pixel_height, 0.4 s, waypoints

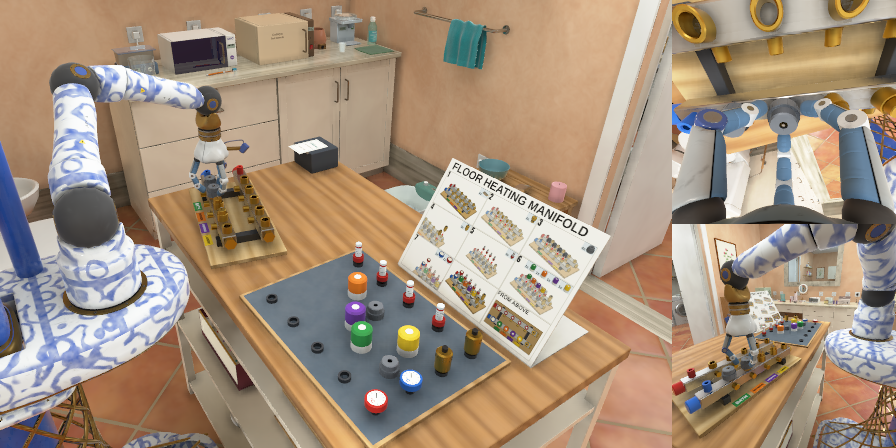R -337 698 1338, -3 100 0, -30 -1 -96, 44, tips 0 -30 146, 26 15 146, -26 15 146. Base. Camera 801, 1 52 85, 100 -1 0

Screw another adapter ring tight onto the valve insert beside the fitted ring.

R213185107503416500499t500499500i501500500m500500500 B500500500
